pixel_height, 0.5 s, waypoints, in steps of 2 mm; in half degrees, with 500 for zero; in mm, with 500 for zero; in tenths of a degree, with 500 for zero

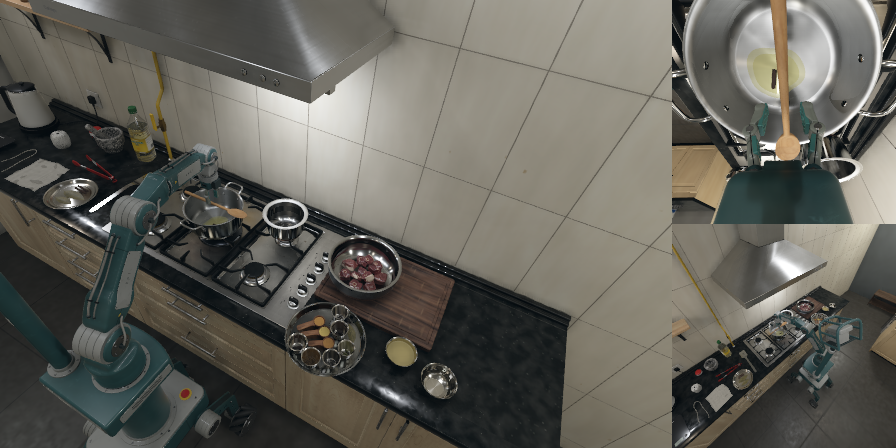R -399 980 1121, -1 100 1, 44 0 90, 36. Base. Camera 2038, 6 69 72, 100 -9 0

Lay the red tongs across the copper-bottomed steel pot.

R207190551512512522529 B500500500
